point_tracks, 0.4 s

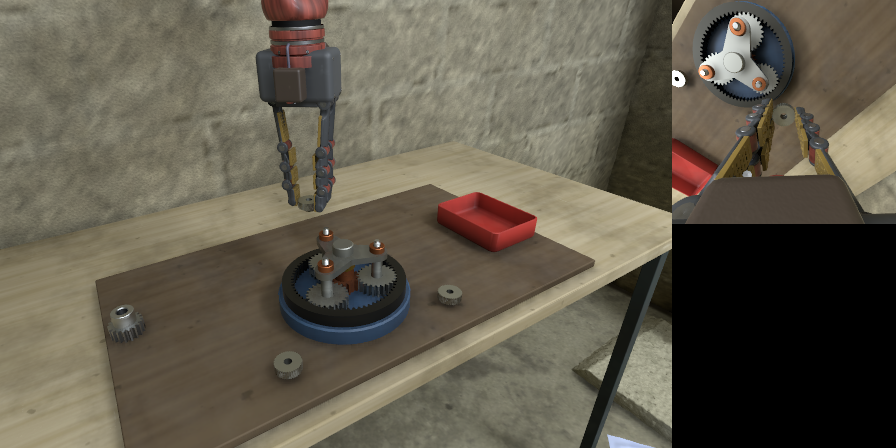R -38 -45 590, 3 89 46, -97 -8 23, 27. Base. Camera 367, -3 -89 -46
0: (300.7, 99.4, 0.535)
1: (323.8, 190.9, 0.585)
2: (290.4, 188.6, 0.596)
base: (0.000, 0.000, 0.000)

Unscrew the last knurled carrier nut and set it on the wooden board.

0: (292.4, 135.0, 0.589)
1: (302.7, 220.7, 0.627)
2: (293.9, 208.5, 0.663)
